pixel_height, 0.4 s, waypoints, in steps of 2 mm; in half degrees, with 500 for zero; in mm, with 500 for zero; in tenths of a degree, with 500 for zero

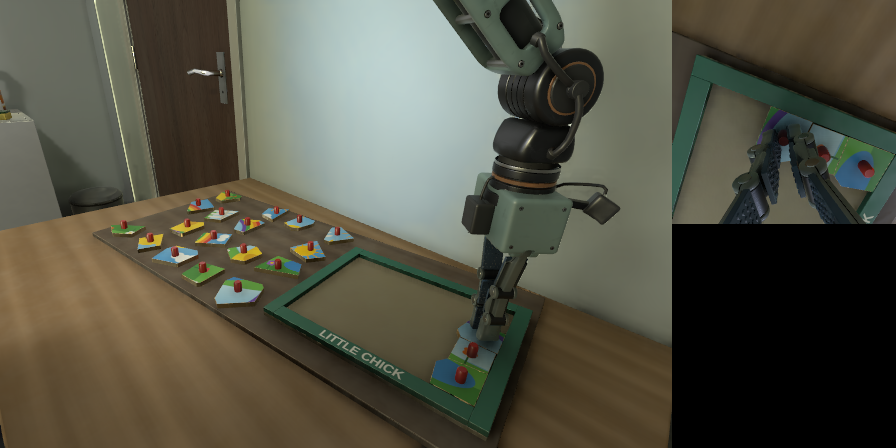R 204 292 369, 1 100 1, 2 1 -100, 10. Base. Camera 1061, 2 41 91, 100 -4 0

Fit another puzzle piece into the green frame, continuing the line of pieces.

R486320384500500500518 B500500500
